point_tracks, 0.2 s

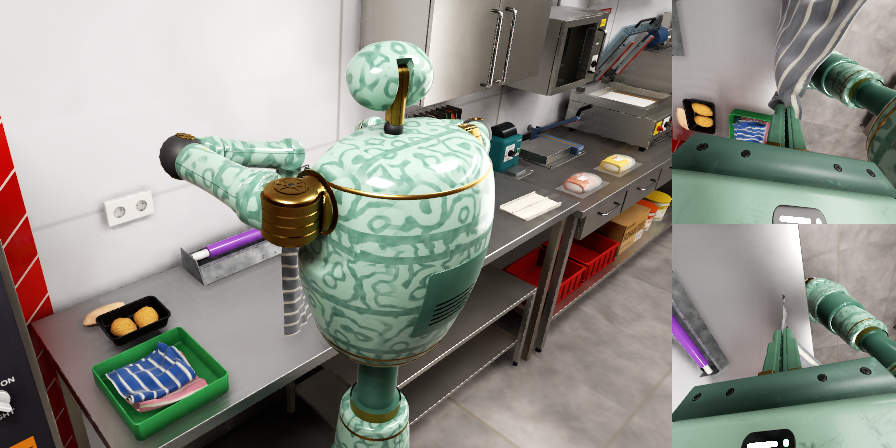R 87 -68 1626, -4 87 49, 67 39 -63, 1. L -122 14 1460, -3 86 50, 67 39 -63, 2. Base. Camera 1105, 3 -88 -48
0: (367.8, 161.4, 1.567)
1: (362.3, 198.2, 1.633)
2: (367.5, 200.9, 1.619)
10: (287.6, 187.2, 1.400)
11: (290.7, 230.1, 1.453)
12: (285.6, 226.8, 1.467)
base: (0.000, 0.000, 0.000)

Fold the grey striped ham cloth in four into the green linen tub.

0: (367.9, 161.3, 1.567)
1: (362.6, 198.2, 1.633)
2: (367.4, 200.6, 1.620)
10: (287.6, 187.2, 1.400)
11: (290.5, 229.9, 1.454)
12: (285.8, 226.9, 1.466)
